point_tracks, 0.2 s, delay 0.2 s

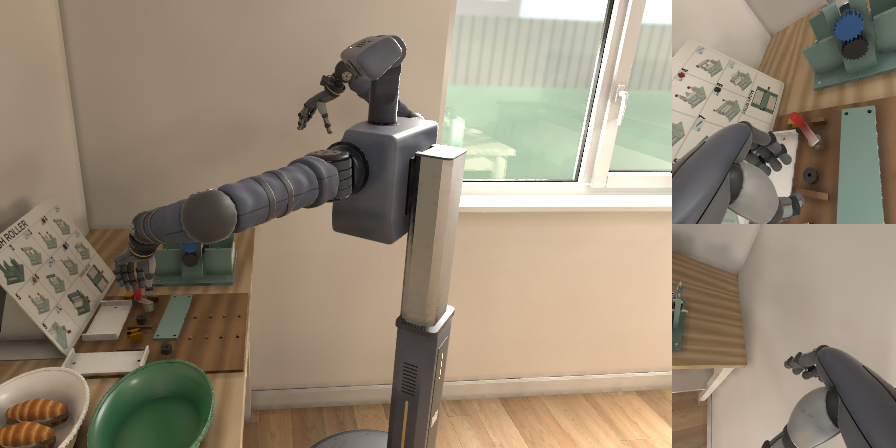R -73 -326 1794, -4 94 34, -86 -20 46, 96, tips 15 -12 123, 21 106 124, 4 106 125, -13 107 122, -28 104 102. L -476 158 1297, -4 94 34, 66 28 -69, 35, tips 15 -22 124, 21 -72 125, 4 -72 125, -13 -72 122, -28 -74 109. Base. Camera 731, 4 -94 -34
0: (314.5, 91.5, 1.753)
1: (328.2, 129.5, 1.768)
2: (299.5, 125.5, 1.821)
3: (0.015, -0.012, 0.123)
4: (0.021, 0.106, 0.124)
5: (0.004, 0.106, 0.125)
6: (-0.013, 0.107, 0.122)
7: (-0.028, 0.104, 0.102)
10: (138.2, 241.8, 1.256)
11: (147.1, 290.9, 1.278)
12: (138.1, 282.8, 1.316)
13: (0.015, -0.022, 0.124)
14: (0.021, -0.072, 0.125)
15: (0.004, -0.072, 0.125)
16: (-0.013, -0.072, 0.122)
17: (-0.028, -0.074, 0.109)
base: (0.000, 0.000, 0.000)

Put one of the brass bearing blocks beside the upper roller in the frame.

0: (314.4, 91.5, 1.753)
1: (328.2, 129.5, 1.768)
2: (299.5, 125.5, 1.821)
10: (126.9, 262.2, 1.206)
11: (134.5, 313.4, 1.227)
12: (129.1, 303.2, 1.270)
13: (0.015, -0.022, 0.125)
16: (-0.013, -0.073, 0.122)
17: (-0.027, -0.075, 0.109)
